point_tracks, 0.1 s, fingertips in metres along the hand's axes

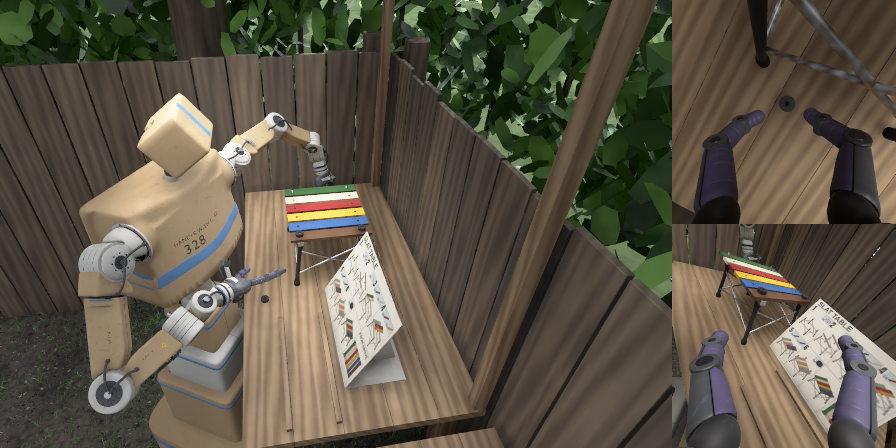R -218 141 1245, 54 -31 78, 81 -4 -58, 126, tips 0 -74 146, 0 74 147. L -28 -95 1904, 24 91 34, -75 40 -53, 45, tips 0 31 146, 0 -31 146. Base. Camera 1151, 1 -80 -60
0: (233.1, 286.9, 1.151)
1: (245.8, 269.3, 1.287)
2: (280.4, 270.6, 1.202)
3 thumb: (0.000, -0.074, 0.146)
4 index: (0.000, 0.074, 0.147)
10: (322.5, 177.7, 1.862)
11: (323.6, 205.0, 1.886)
12: (334.4, 199.8, 1.921)
13 thumb: (0.000, 0.031, 0.146)
14 index: (0.000, -0.031, 0.146)
base: (0.000, 0.000, 0.000)

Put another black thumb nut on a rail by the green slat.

0: (233.1, 286.9, 1.151)
1: (245.8, 269.2, 1.287)
2: (280.4, 270.5, 1.202)
10: (322.2, 182.6, 1.869)
11: (324.8, 209.9, 1.890)
12: (334.8, 204.1, 1.928)
